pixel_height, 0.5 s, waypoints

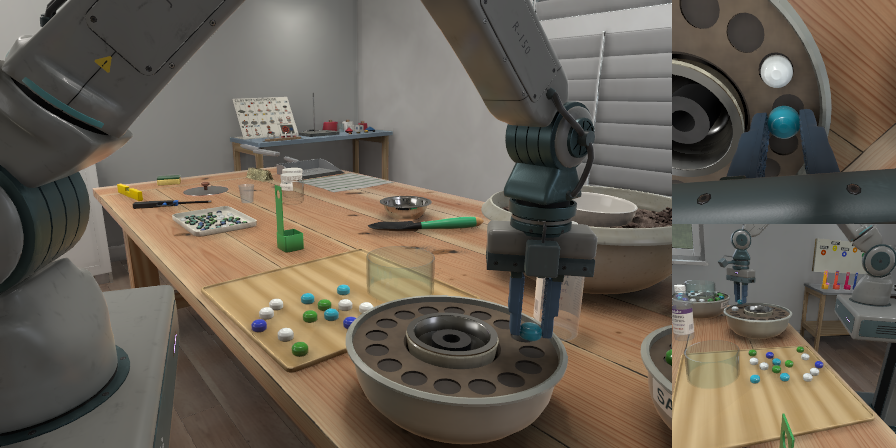R 226 280 540, 0 100 0, 97 0 -26, 24. Camera 398, -1 27 96, 100 2 0

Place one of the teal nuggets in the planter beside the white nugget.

R532340096500501499476
